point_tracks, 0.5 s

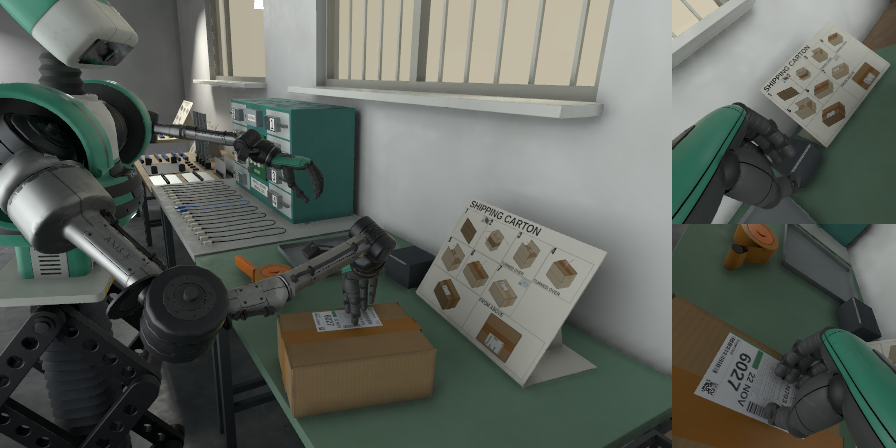R 34 178 910, 0 95 32, -12 -31 94, 30, tips 15 24 125, 21 69 126, 4 70 125, -13 70 122, -27 72 109. L -68 -75 1201, 40 89 20, -90 34 29, 16, tips 15 -31 124, 21 -62 126, 4 -62 125, -13 -63 121, -28 -65 109. Base. Camera 574, 1 -95 -31
0: (352.4, 256.2, 0.872)
1: (353.7, 317.7, 0.886)
2: (349.9, 305.3, 0.934)
3: (0.015, 0.024, 0.125)
4: (0.021, 0.069, 0.126)
5: (0.004, 0.070, 0.125)
6: (-0.013, 0.070, 0.122)
7: (-0.027, 0.072, 0.109)
10: (290.6, 153.0, 1.177)
11: (303.7, 197.2, 1.207)
12: (315.6, 192.4, 1.196)
13: (0.015, -0.031, 0.124)
14: (0.021, -0.062, 0.126)
15: (0.004, -0.062, 0.125)
16: (-0.013, -0.063, 0.121)
17: (-0.028, -0.065, 0.109)
base: (0.000, 0.000, 0.000)

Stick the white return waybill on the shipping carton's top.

0: (337.4, 260.9, 0.865)
1: (338.7, 322.9, 0.879)
2: (335.7, 310.1, 0.926)
4: (0.021, 0.070, 0.126)
10: (290.6, 152.9, 1.177)
11: (303.6, 197.1, 1.206)
12: (315.7, 192.2, 1.196)
13: (0.015, -0.031, 0.125)
